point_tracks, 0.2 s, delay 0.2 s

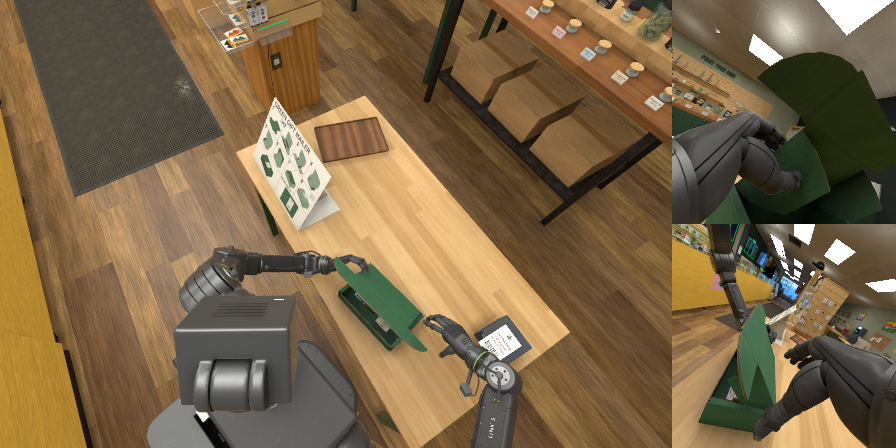R 273 316 951, -37 25 90, -40 -91 9, 81, tips 13 -11 103, 18 90 104, 3 89 105, -11 90 102, -23 88 86. L 80 169 1112, 76 61 -24, -57 79 22, 31, tips 13 -17 104, 18 -59 105, 3 -61 105, -10 -62 102, -23 -59 92. Base. Camera 1219, 1 -44 -90
0: (463.9, 339.5, 0.843)
1: (441.2, 354.2, 0.946)
2: (425.8, 320.0, 0.955)
3: (0.013, -0.011, 0.103)
4: (0.018, 0.090, 0.104)
5: (0.003, 0.089, 0.105)
6: (-0.011, 0.090, 0.102)
7: (-0.023, 0.088, 0.086)
10: (331.9, 251.9, 1.141)
11: (355.3, 281.1, 1.117)
12: (364.4, 269.2, 1.106)
13: (0.013, -0.017, 0.104)
14: (0.018, -0.059, 0.105)
15: (0.003, -0.061, 0.105)
16: (-0.010, -0.062, 0.102)
17: (-0.023, -0.059, 0.092)
base: (0.000, 0.000, 0.000)

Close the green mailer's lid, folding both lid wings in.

0: (430.2, 317.0, 0.838)
1: (434.3, 342.2, 0.924)
2: (406.8, 314.3, 0.961)
5: (0.003, 0.090, 0.105)
6: (-0.011, 0.089, 0.103)
10: (332.0, 252.1, 1.141)
11: (355.5, 281.1, 1.118)
12: (364.4, 269.5, 1.107)
15: (0.003, -0.060, 0.105)
16: (-0.011, -0.061, 0.102)
17: (-0.023, -0.058, 0.092)
